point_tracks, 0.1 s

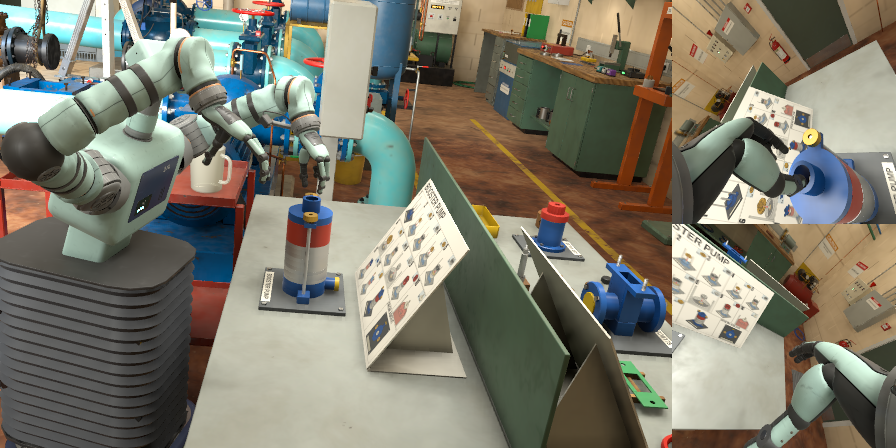R -174 -90 1124, -10 93 36, 88 25 -40, 81, tips 13 -23 96, 18 100 97, 3 101 98. L -50 -82 1398, -10 93 35, -68 -33 66, 22, tips 13 -15 104, 13 -63 106, 5 -37 62. Base. Camera 690, 10 -93 -36
0: (237.7, 101.8, 1.081)
1: (211.1, 164.5, 1.145)
2: (258.6, 177.3, 1.104)
3: (0.013, -0.023, 0.096)
4: (0.018, 0.100, 0.097)
5: (0.003, 0.101, 0.098)
10: (316.7, 130.0, 1.355)
11: (305.3, 182.0, 1.412)
12: (318.0, 187.6, 1.384)
13: (0.013, -0.015, 0.104)
14: (0.013, -0.063, 0.106)
15: (0.005, -0.037, 0.062)
base: (0.000, 0.000, 0.000)

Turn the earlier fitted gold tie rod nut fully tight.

0: (237.7, 101.8, 1.081)
1: (211.2, 164.5, 1.145)
2: (258.6, 177.3, 1.104)
10: (316.3, 128.8, 1.366)
11: (303.9, 180.6, 1.420)
12: (318.7, 185.7, 1.397)
